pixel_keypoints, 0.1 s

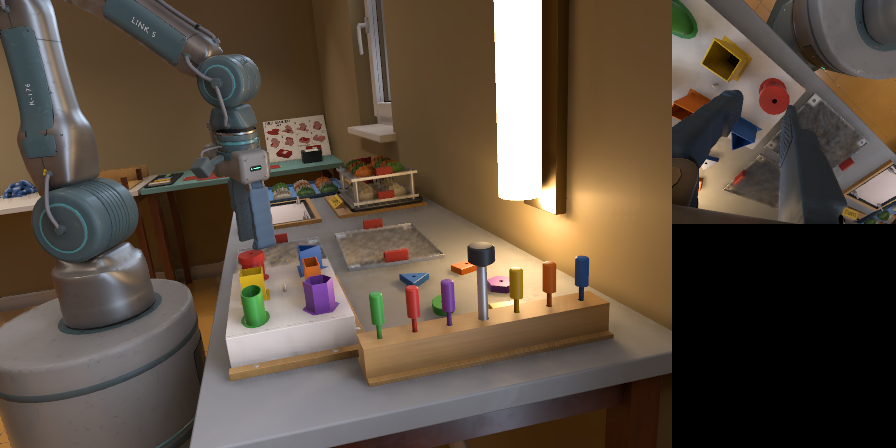R -146 16 799, 5 93 36, -55 -28 79, 50. Base. Camera 336, -11 -96 -26

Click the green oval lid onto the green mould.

R428401482445516487424500477 B500500500
